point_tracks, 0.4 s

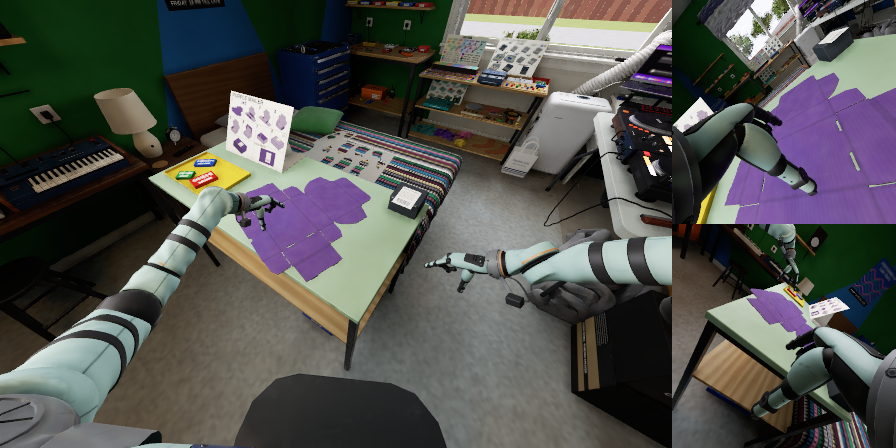R 283 139 591, -23 63 74, -77 -58 26, 61, tips 13 -11 103, 13 89 104, 5 37 62. L -208 -24 743, 22 58 79, -52 75 -40, 61, tips 13 11 103, 13 -89 104, 5 -36 63. Base. Head 5 44. Camera 651, 0 -68 -74
0: (473.6, 251.3, 0.502)
1: (456.4, 286.0, 0.580)
2: (429.0, 266.1, 0.601)
3: (0.013, -0.011, 0.103)
4: (0.013, 0.089, 0.104)
5: (0.005, 0.037, 0.062)
10: (254.1, 190.8, 0.648)
11: (264.4, 224.9, 0.727)
12: (279.8, 206.9, 0.759)
13: (0.013, 0.011, 0.103)
14: (0.013, -0.089, 0.104)
15: (0.005, -0.036, 0.063)
base: (0.000, 0.000, 0.000)
head: (0.087, 0.774)

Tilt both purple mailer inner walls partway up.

0: (473.8, 251.3, 0.503)
1: (456.5, 285.9, 0.581)
2: (429.2, 266.2, 0.602)
3: (0.013, -0.010, 0.103)
4: (0.014, 0.089, 0.104)
5: (0.006, 0.037, 0.063)
10: (254.4, 190.7, 0.649)
11: (264.6, 224.8, 0.727)
12: (280.1, 206.8, 0.760)
13: (0.013, 0.010, 0.103)
14: (0.014, -0.089, 0.104)
15: (0.005, -0.036, 0.062)
base: (0.009, 0.074, -0.175)
